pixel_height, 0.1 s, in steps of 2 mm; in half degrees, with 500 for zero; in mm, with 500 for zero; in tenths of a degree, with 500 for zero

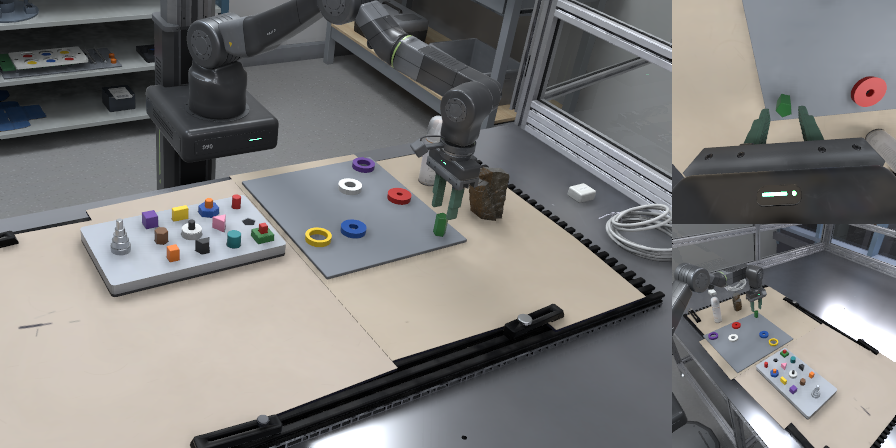R 308 825 1385, 0 100 0, -48 1 88, 41. Base. Camera 1732, 6 54 84, 99 -10 0

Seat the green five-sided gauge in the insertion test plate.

R444208452500501500500 B500500500
